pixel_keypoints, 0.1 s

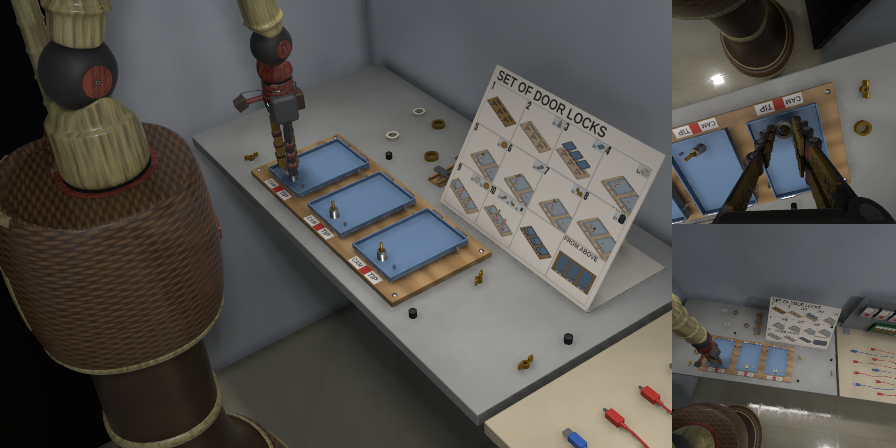R -97 -130 1958, 10 79 61, -31 -55 77, 27. Base. Camera 1959, -10 -79 -61

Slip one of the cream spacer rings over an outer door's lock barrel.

R447339503455415508452407497 B500500500
